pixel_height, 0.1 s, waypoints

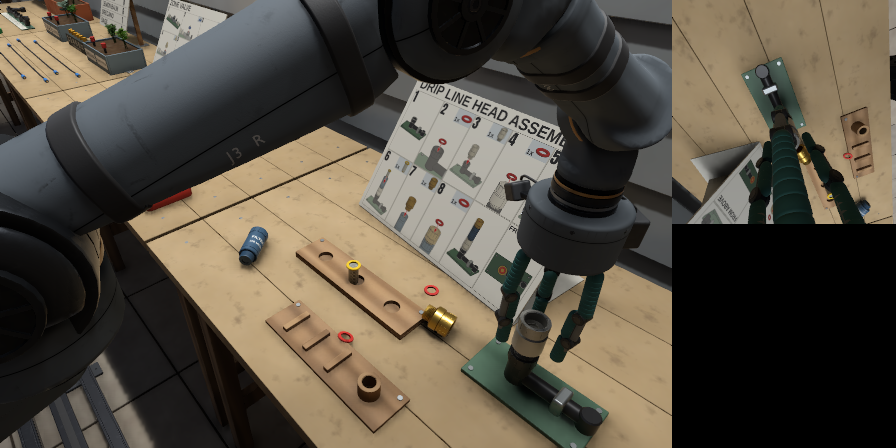R 244 450 381, 0 100 0, -48 0 -88, 60. Base. Camera 557, -1 59 81, 100 2 0

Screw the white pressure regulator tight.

R532329107500500500473 B500500500
